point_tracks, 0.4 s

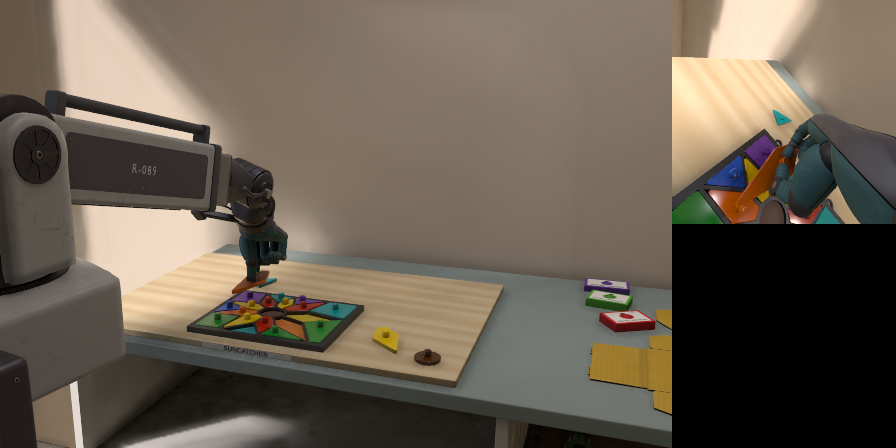R -144 102 1345, 1 97 24, 12 -24 96, 0, tips 17 36 104, 19 58 104, 7 33 76, -8 29 69, -17 31 61. Base. Camera 489, 0 -97 -24
0: (253.4, 215.1, 1.316)
1: (254.4, 281.0, 1.335)
2: (256.8, 277.6, 1.355)
3: (0.017, 0.036, 0.104)
4: (0.019, 0.058, 0.104)
5: (0.007, 0.033, 0.076)
6: (-0.008, 0.029, 0.069)
7: (-0.017, 0.031, 0.061)
base: (0.000, 0.000, 0.000)

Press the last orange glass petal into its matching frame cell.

0: (272.7, 226.2, 1.256)
1: (276.4, 294.7, 1.277)
2: (272.3, 291.2, 1.295)
3: (0.017, 0.037, 0.103)
4: (0.019, 0.055, 0.102)
6: (-0.008, 0.029, 0.067)
7: (-0.016, 0.031, 0.062)
